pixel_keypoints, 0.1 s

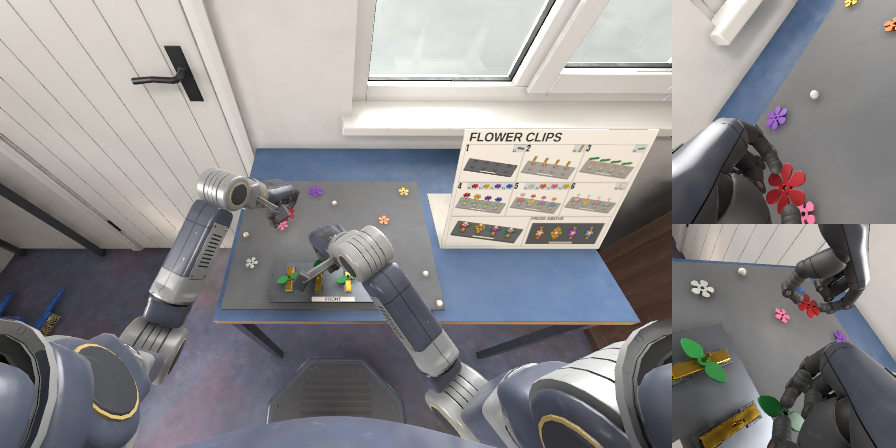R -27 87 630, 0 56 83, -52 -71 48, 1, tips 17 34 106, 19 56 108, 6 43 64, -10 41 57, -21 40 52. L -131 -24 698, 0 55 83, -49 73 -48, 19, tips 17 -22 107, 17 -69 108, 6 -44 63, -10 -41 56, -22 -42 51. Base. Head 0 56. Camera 627, 0 -56 -83

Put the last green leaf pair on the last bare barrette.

R479530478484572483481564479t500505498i501496498m500500499r500501499l500501499 L439439501445490506451480495t500496498i501505498m500499500r500499500l500500500 E500500
